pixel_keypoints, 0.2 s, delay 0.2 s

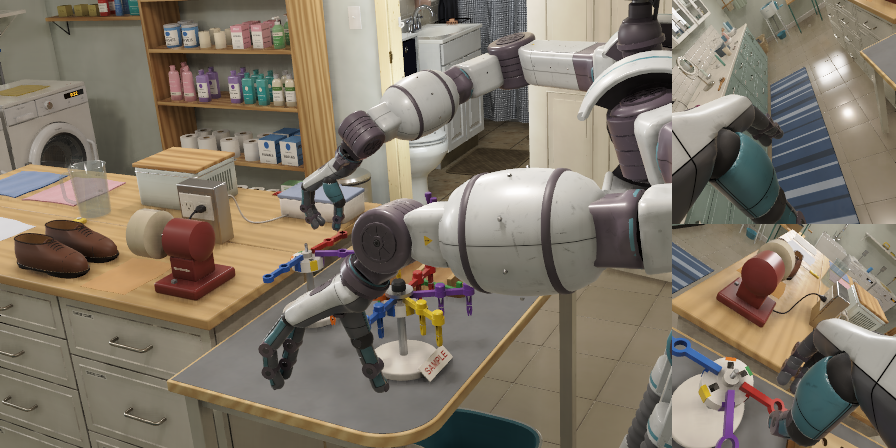R -23 -5 2123, 12 92 37, -82 -13 56, 35, tips 21 31 153, 30 87 154, 5 85 155. L -9 209 1215, 9 93 35, 94 3 -34, 119, tips 21 14 152, 30 -130 154, 6 -130 154. Base. Camera 952, -9 -93 -35

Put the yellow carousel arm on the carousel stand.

R528416527539488524527481527t500500500i500499500m500500500 L484607501540732501446718501 B500500500
